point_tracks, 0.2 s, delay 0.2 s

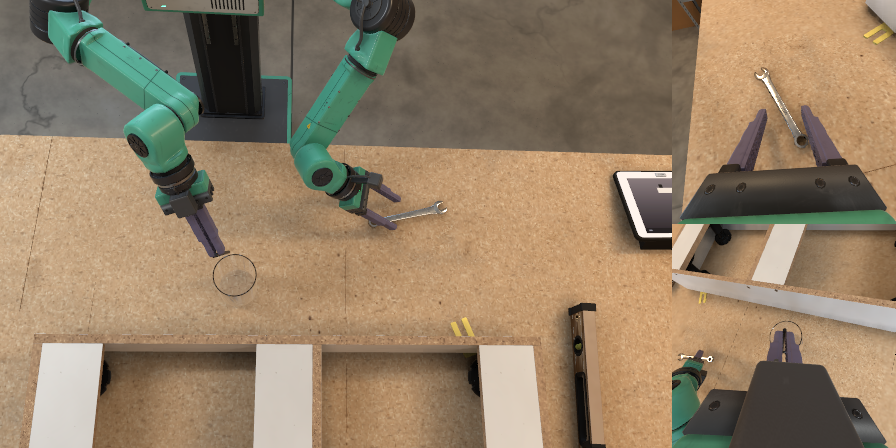R -205 40 1095, 29 76 58, -95 29 10, 4. L 117 -25 1340, 67 34 66, -17 93 -32, 50. Camera 1281, 9 -31 -95
0: (183.5, 190.4, 1.026)
1: (220.5, 244.6, 1.094)
2: (207.2, 248.6, 1.096)
10: (353.7, 188.8, 1.261)
11: (389.1, 226.6, 1.328)
12: (393.7, 195.1, 1.351)

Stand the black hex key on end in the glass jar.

0: (206.6, 199.6, 1.030)
1: (237.4, 257.6, 1.092)
2: (226.0, 262.1, 1.089)
10: (353.9, 188.8, 1.261)
11: (389.3, 226.7, 1.329)
12: (394.0, 195.1, 1.351)
